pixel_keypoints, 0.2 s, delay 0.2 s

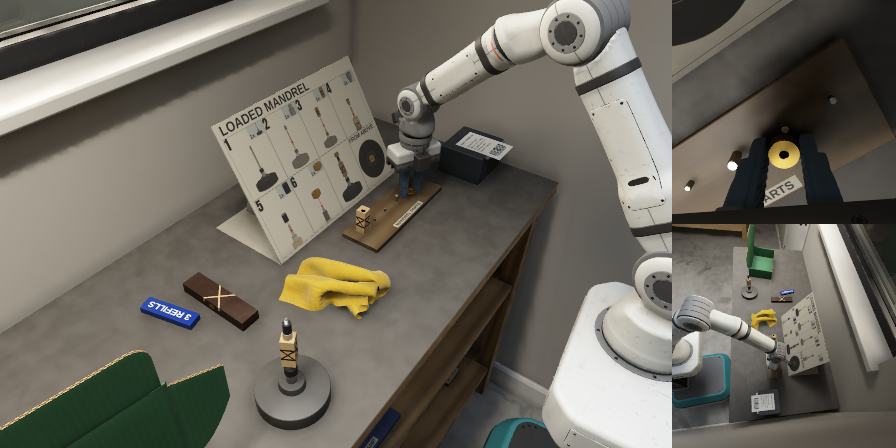R 171 -80 1236, 1 77 64, 90 -28 33, 24. Camera 752, 0 -77 -63

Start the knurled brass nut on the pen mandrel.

R578374493569444497577440491
